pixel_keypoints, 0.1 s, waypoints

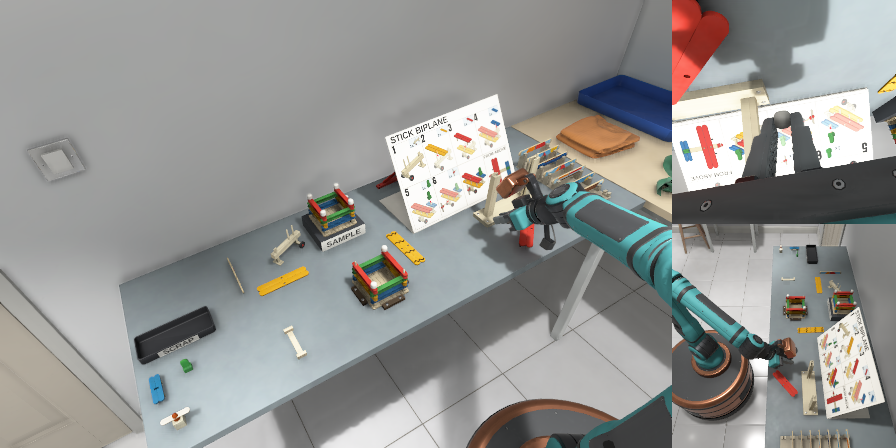R 455 -16 1158, -34 12 93, -83 43 -35, 15. Base. Camera 902, -9 -73 -67

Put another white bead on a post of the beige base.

R671497463638503462634509465 B500500500
